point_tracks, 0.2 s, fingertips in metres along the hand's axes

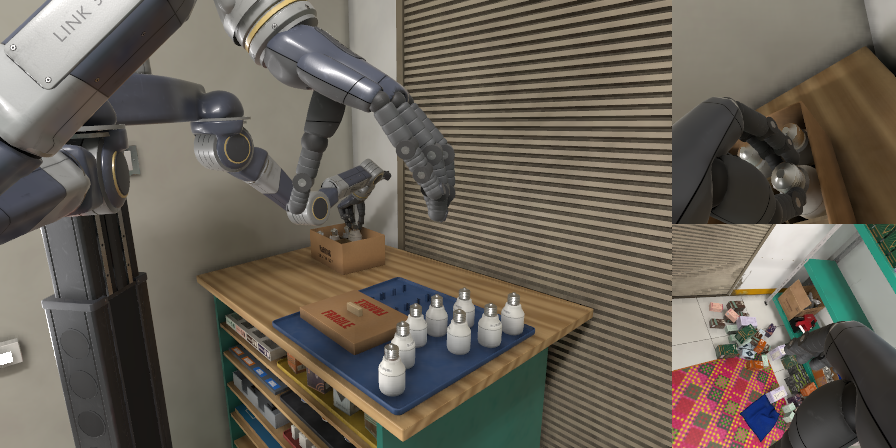R 24 -19 369, 4 97 25, 98 2 -22, 96, tips 15 -12 123, 21 106 124, 4 106 125, -13 107 122, -28 104 102. L 70 3 1559, 11 93 35, 64 20 -74, 19, tips 15 -30 124, 23 -63 125, 6 -65 125, -10 -43 56, -22 -42 51. Base. Camera 510, -4 -97 -25
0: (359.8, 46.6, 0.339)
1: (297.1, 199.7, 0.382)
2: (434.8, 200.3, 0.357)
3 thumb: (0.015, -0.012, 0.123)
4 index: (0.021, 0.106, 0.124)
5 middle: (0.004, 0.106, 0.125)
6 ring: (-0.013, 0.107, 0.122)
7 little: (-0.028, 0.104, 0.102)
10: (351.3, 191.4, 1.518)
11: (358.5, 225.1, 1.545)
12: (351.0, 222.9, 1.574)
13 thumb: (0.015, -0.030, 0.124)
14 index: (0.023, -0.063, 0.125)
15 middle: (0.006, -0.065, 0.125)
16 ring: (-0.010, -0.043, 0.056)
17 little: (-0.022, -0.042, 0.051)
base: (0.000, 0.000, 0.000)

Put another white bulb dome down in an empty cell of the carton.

0: (359.7, 46.6, 0.339)
1: (297.1, 199.8, 0.382)
2: (434.8, 200.3, 0.357)
10: (351.5, 196.6, 1.522)
11: (357.3, 229.5, 1.555)
12: (352.7, 228.2, 1.572)
13 thumb: (0.015, -0.036, 0.122)
14 index: (0.023, -0.060, 0.125)
15 middle: (0.006, -0.060, 0.123)
16 ring: (-0.010, -0.043, 0.055)
17 little: (-0.021, -0.041, 0.052)
